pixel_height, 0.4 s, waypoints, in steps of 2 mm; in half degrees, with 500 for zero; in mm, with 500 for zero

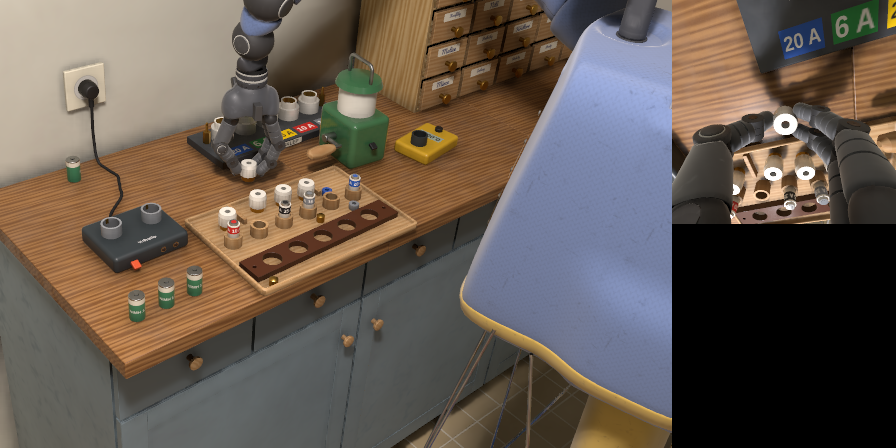R -89 908 1488, 0 100 0, 92 0 39, 23, tips 0 -24 176, 15 21 178, -15 22 178. Camera 1817, 5 57 82, 100 -9 0

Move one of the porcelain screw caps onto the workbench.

R246164452500500501485t500511497i500492498m500491497
